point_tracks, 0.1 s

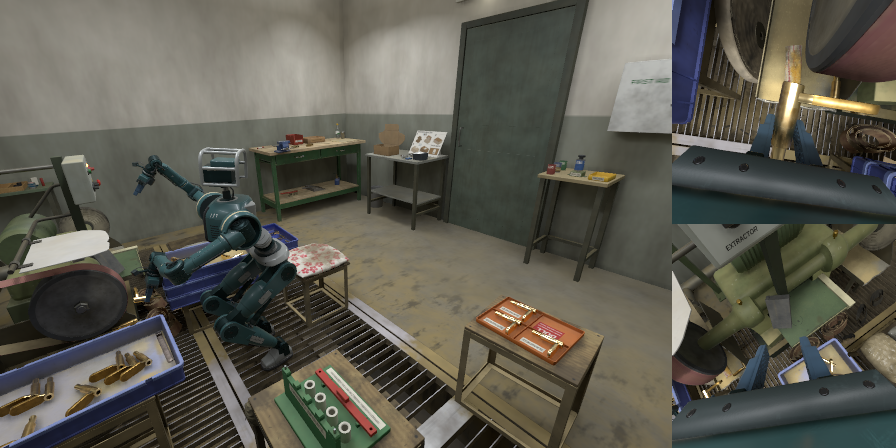R -1135 -183 1800, -58 79 18, -19 -35 92, 44. L -928 364 1545, -30 95 9, -55 -25 79, 27. Base. Camera 1437, -4 -93 -36
0: (146.7, 173.9, 1.779)
1: (134.5, 192.5, 1.771)
2: (138.8, 189.7, 1.829)
10: (152.5, 274.2, 1.535)
11: (145.9, 294.9, 1.564)
12: (146.6, 299.1, 1.527)
base: (0.000, 0.000, 0.000)

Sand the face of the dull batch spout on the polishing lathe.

0: (146.7, 173.8, 1.779)
1: (134.5, 192.5, 1.771)
2: (138.8, 189.6, 1.829)
10: (149.6, 275.1, 1.527)
11: (143.0, 297.0, 1.546)
12: (143.3, 298.9, 1.530)
